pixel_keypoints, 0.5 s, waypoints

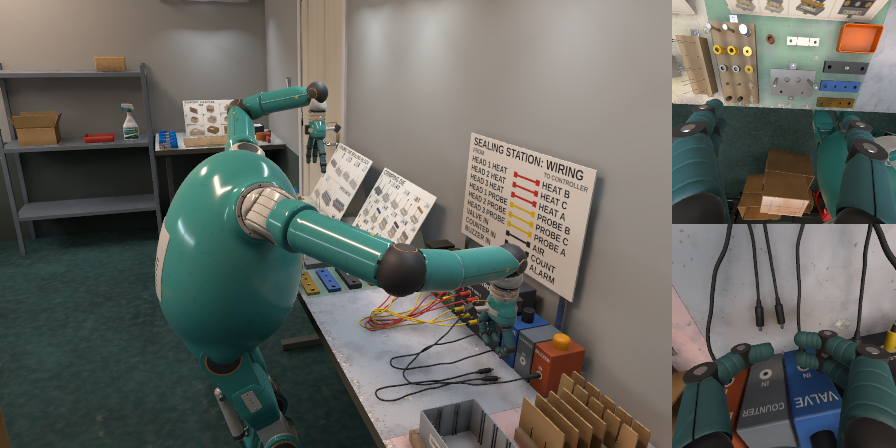R 368 289 1176, 0 90 43, -18 -42 89, 19, tips 0 -19 130, 12 18 131, -12 17 130. L -63 -204 1725, -1 94 34, 31 32 -89, 126, tips 0 75 145, 12 -74 147, -12 -74 147. Base. Camera 733, 1 -94 -34

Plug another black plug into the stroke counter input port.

R662636463655707471650685476t500500500i500500500m500500500 L480356500 B500500500
